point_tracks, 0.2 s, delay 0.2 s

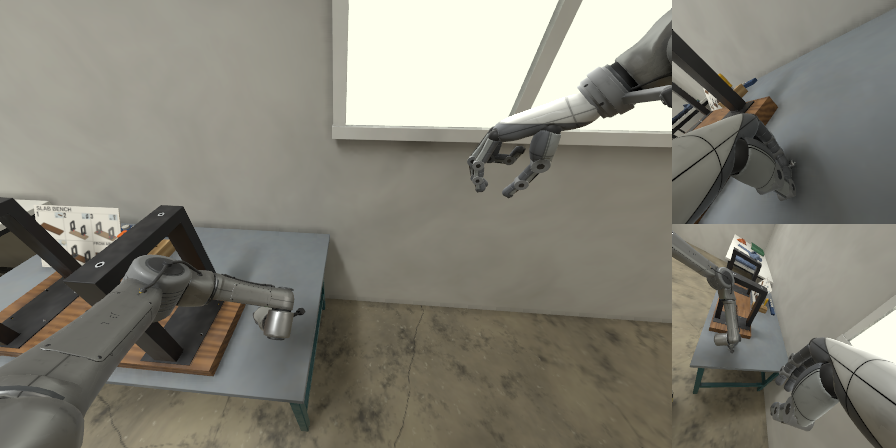R 281 -67 394, 0 79 61, -78 -38 49, 24, tips 15 30 134, 25 71 135, 7 71 135, -11 43 71. L -249 385 855, -7 74 66, 71 51 -49, 0, tips 18 -43 122, 19 -58 124, 7 -47 80, -11 -43 71. Base. Head -2 37. Camera 1490, 0 -79 -61
0: (531.5, 109.8, 0.321)
1: (509.5, 188.7, 0.383)
2: (481.1, 181.3, 0.405)
3: (0.015, 0.030, 0.134)
4: (0.025, 0.071, 0.135)
5: (0.007, 0.071, 0.135)
6: (-0.011, 0.043, 0.071)
10: (265.7, 308.4, 0.775)
11: (271.3, 325.7, 0.850)
12: (268.4, 321.9, 0.860)
13: (0.018, -0.043, 0.122)
14: (0.019, -0.058, 0.124)
15: (0.007, -0.047, 0.080)
16: (-0.011, -0.043, 0.071)
base: (0.000, 0.000, 0.000)
head: (-0.036, 0.652)

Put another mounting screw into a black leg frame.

0: (531.5, 109.9, 0.321)
1: (509.6, 188.7, 0.383)
2: (481.1, 181.3, 0.405)
3: (0.016, 0.030, 0.134)
10: (265.9, 308.9, 0.775)
11: (271.6, 326.3, 0.850)
12: (268.5, 322.4, 0.860)
13: (0.018, -0.047, 0.120)
14: (0.020, -0.054, 0.121)
15: (0.007, -0.047, 0.076)
16: (-0.011, -0.043, 0.068)
